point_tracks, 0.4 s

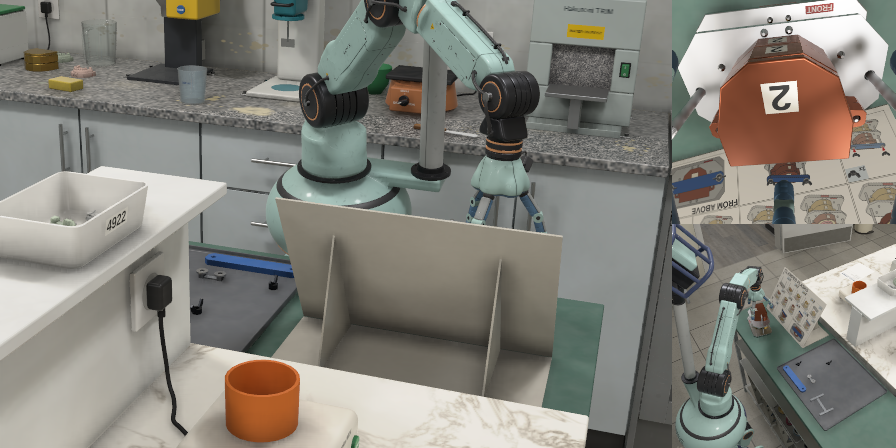R 269 28 1669, -3 94 35, 40 33 -85, 142, tips 0 -81 147, 70 40 147, -70 40 147. Base. Camera 741, 3 -94 -35
0: (500.3, 171.7, 1.626)
1: (469.1, 223.4, 1.738)
2: (520.7, 256.8, 1.599)
3: (0.000, -0.081, 0.147)
4: (0.070, 0.040, 0.147)
5: (-0.070, 0.040, 0.147)
base: (0.000, 0.000, 0.000)

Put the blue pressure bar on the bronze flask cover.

0: (501.0, 164.8, 1.622)
1: (469.7, 217.0, 1.734)
2: (521.5, 249.9, 1.595)
3: (0.000, -0.082, 0.146)
4: (0.071, 0.041, 0.146)
5: (-0.071, 0.041, 0.146)
